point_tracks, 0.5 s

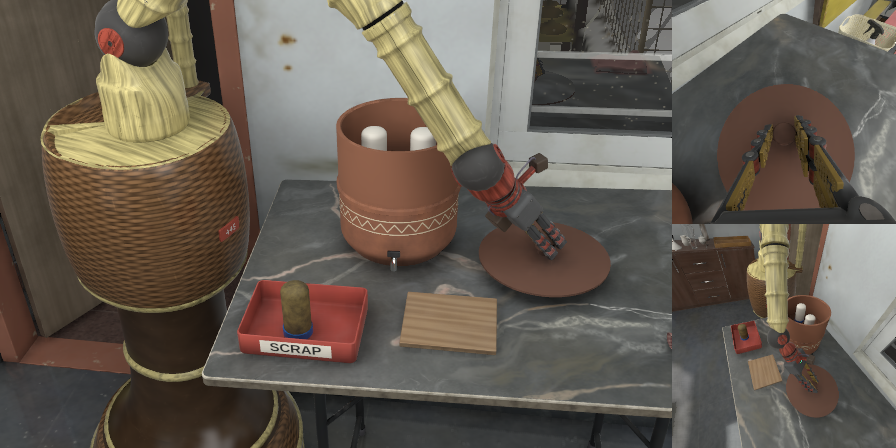R 385 29 1430, 57 44 69, 52 46 -72, 35. Camera 890, -4 -84 -55
0: (516.9, 209.1, 1.347)
1: (532.7, 231.7, 1.450)
2: (553.9, 245.6, 1.411)

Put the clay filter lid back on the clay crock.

0: (517.0, 148.8, 1.287)
1: (541.6, 181.1, 1.376)
2: (549.5, 185.9, 1.361)
